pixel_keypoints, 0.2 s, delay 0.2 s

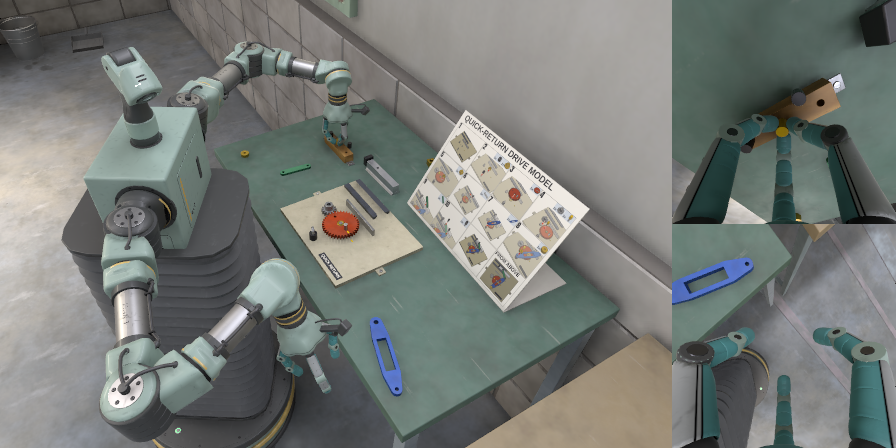R -33 287 1026, 30 78 54, -64 59 -50, 75, tips 0 -46 147, 39 23 146, -39 22 146. L 7 -283 1754, 1 72 70, 48 61 -63, 11, tips 0 12 147, 13 -8 147, -11 -6 147. Base. Camera 1057, -1 -72 -70

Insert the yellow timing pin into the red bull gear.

R462654500499688501465744499t500500500i500500500m500500500 L501315487502364490500360486t500494498i493505496m506503497 B500500500
